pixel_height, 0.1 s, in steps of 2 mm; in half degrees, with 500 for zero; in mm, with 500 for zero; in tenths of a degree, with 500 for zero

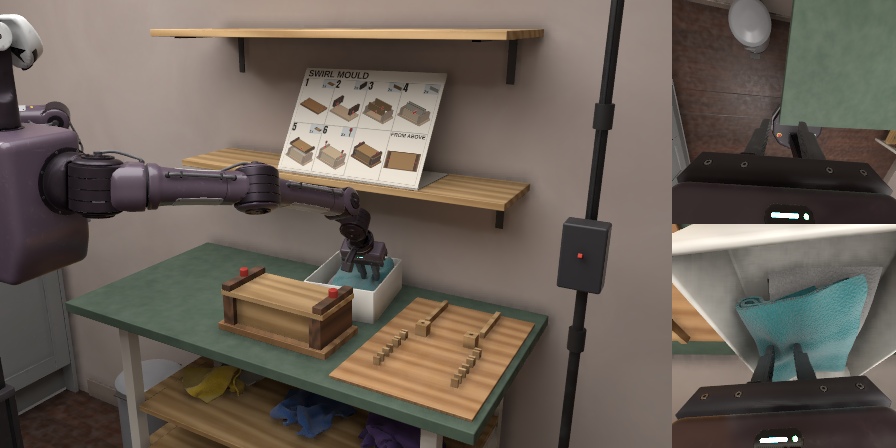R 89 646 1593, 21 84 49, -93 1 38, 26. L -714 518 1701, 12 99 -6, 87 -14 -47, 39. Base. Camera 1588, 0 30 95, 100 0 0

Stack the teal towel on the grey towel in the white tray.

R369273471500500499496 L079217535 B500500500
